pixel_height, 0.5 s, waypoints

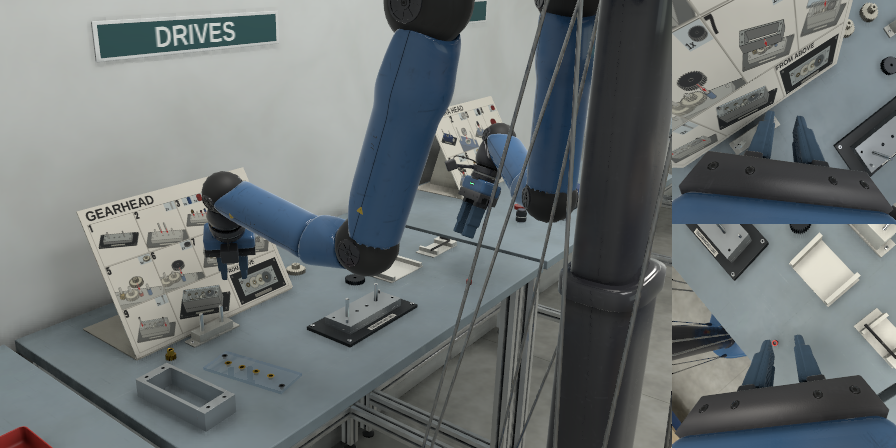R 294 558 1531, -34 92 -20, -31 9 95, 30. L -210 554 1296, -3 88 48, 100 -1 9, 28. Base. Camera 677, 0 33 94, 100 1 0

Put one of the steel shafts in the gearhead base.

R467256069503460517500 L218289090501492501500 B500500500
